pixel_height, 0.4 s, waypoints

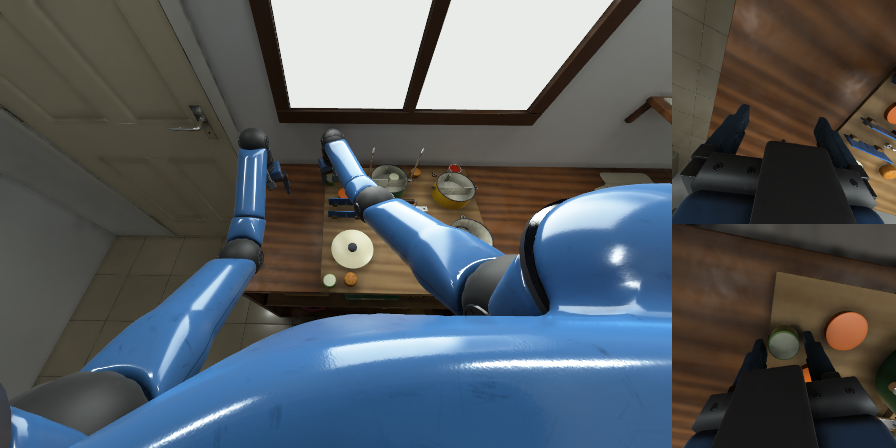R -21 734 639, -4 99 13, 94 0 33, 53. L -225 647 499, 0 100 0, 97 0 26, 94. Base. Camera 774, 0 87 49, 100 0 0

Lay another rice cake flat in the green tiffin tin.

R330178032500500500500 L273191126 B500500500
